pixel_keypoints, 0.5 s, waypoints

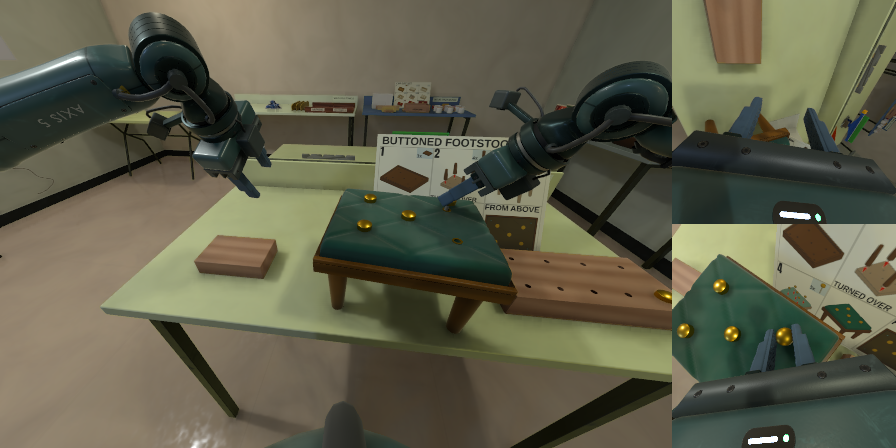R 211 -51 407, -36 35 86, 81 -34 48, 23. L -147 -90 424, 12 39 91, 20 -91 36, 59. Base. Camera 1201, 0 -82 -57

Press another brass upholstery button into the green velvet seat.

R674431557606483558612478530 L385354500429403500415455500 B500500500
